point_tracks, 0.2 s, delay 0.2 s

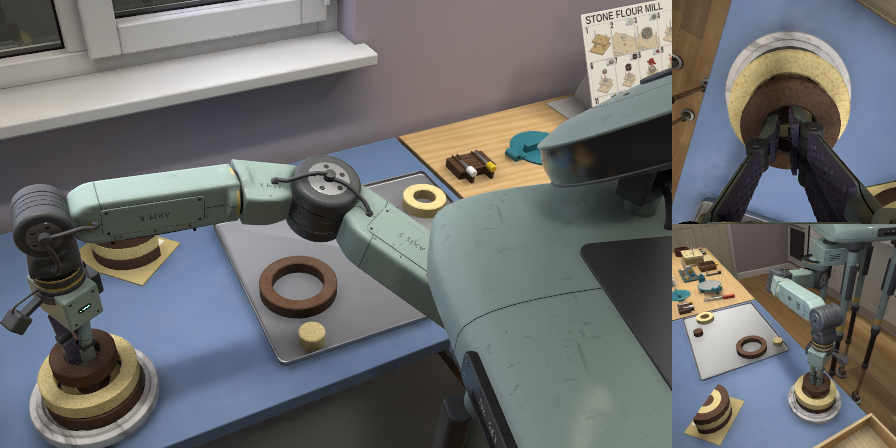R -364 187 971, -2 78 62, -79 -40 47, 9. Base. Camera 872, 2 -78 -62
0: (64.5, 293.1, 0.896)
1: (89.8, 357.4, 0.964)
2: (77.5, 347.5, 0.977)
base: (0.000, 0.000, 0.000)

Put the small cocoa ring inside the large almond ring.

0: (68.3, 300.7, 0.906)
1: (93.1, 363.7, 0.974)
2: (80.6, 353.6, 0.988)
